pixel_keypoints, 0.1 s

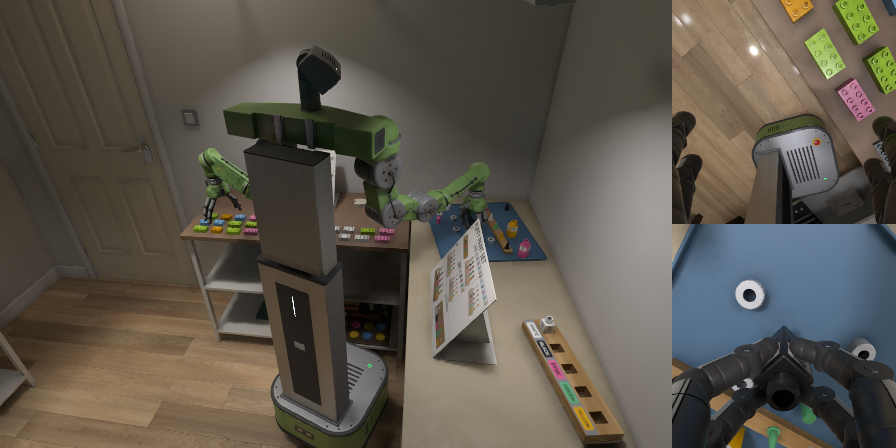R 576 6 1737, 10 82 56, -62 -39 68, 7, tips 19 -11 146, 18 12 146, -18 11 146, -18 -13 146. L -493 -48 1795, 5 84 54, 74 -40 55, 126, tips 18 74 147, 18 -74 147, -18 -74 147, -18 74 147. Base. Camera 1061, -5 -84 -54

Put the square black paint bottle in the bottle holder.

R641449471640488474637485470t499514493i500479490m500480491r500519491 L381446500401473500372492500 B500500500
